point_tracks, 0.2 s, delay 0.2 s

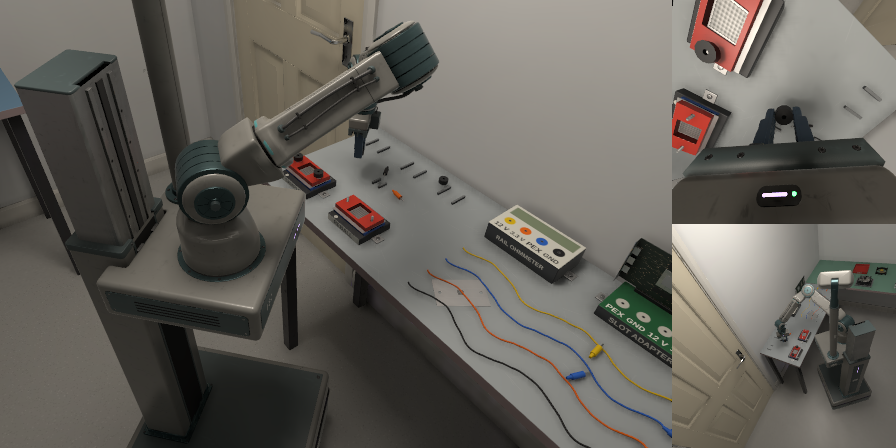R 62 -195 1325, -4 74 67, 23 -65 73, 25. Base. Camera 1617, 4 -75 -66
0: (361.8, 108.1, 1.245)
1: (356.9, 153.5, 1.309)
2: (360.2, 144.4, 1.341)
base: (0.000, 0.000, 0.000)

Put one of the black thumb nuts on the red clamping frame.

0: (358.9, 109.2, 1.174)
1: (359.2, 155.7, 1.244)
2: (351.9, 148.7, 1.266)
